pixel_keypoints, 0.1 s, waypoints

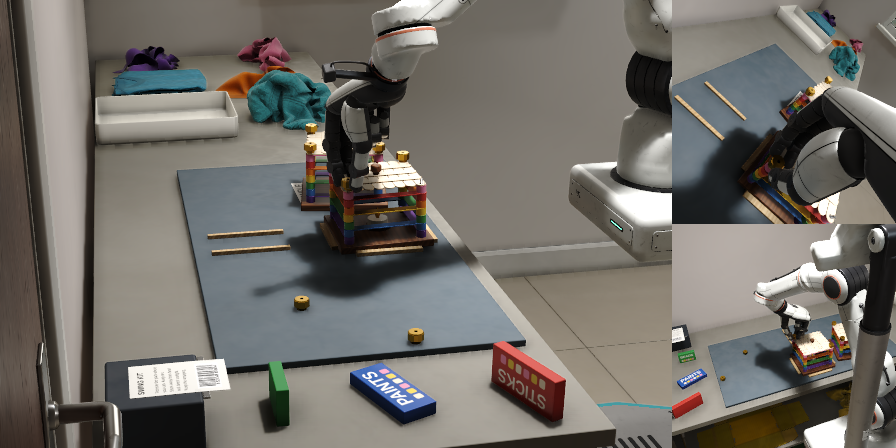R 24 -76 1800, -1 94 35, -40 -33 86, 11, tips 20 49 176, 34 84 178, 9 78 177, -14 61 79, -31 60 72. Base. Camera 711, 0 -93 -36

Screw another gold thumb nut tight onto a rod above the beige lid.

R514321500511431503516426498t504516495i498489496m500497499r500500500l501499500 B500500500
